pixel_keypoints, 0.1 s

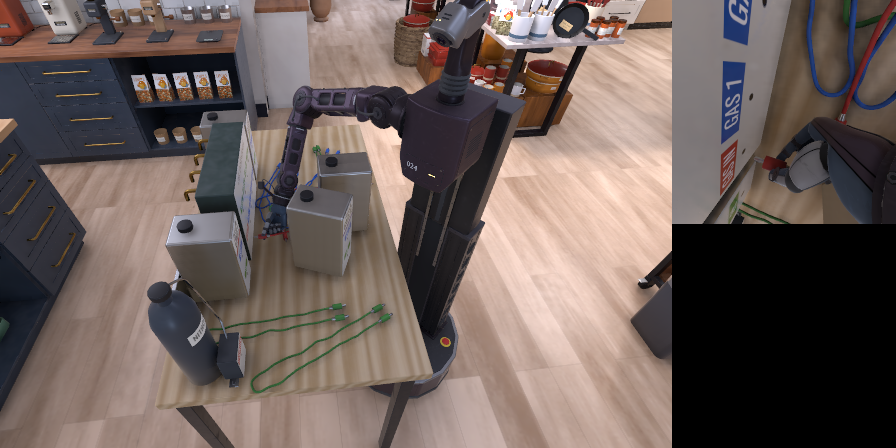R -239 38 1226, -36 77 -52, 1 56 83, 3, tips 13 27 105, 14 49 105, 6 38 53, -9 36 47, -18 35 43. Base. Camera 1830, 0 -70 -71

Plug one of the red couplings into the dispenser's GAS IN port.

R443475501427514505428517498t506531485i506471483m500500500r500499501l500500500 B500500500
